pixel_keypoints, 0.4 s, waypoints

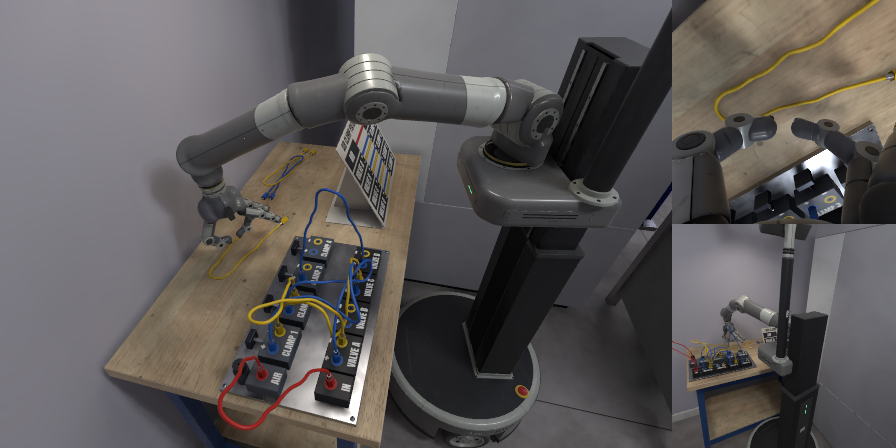R -281 40 992, 7 70 71, 77 -50 40, 14, tips 0 -20 158, 30 124 157, 0 18 160, -30 125 157. Base. Camera 747, -2 -76 -65

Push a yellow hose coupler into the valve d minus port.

R404448558412498555420495543t500500500i500500500m500501500r500500500 B500500500
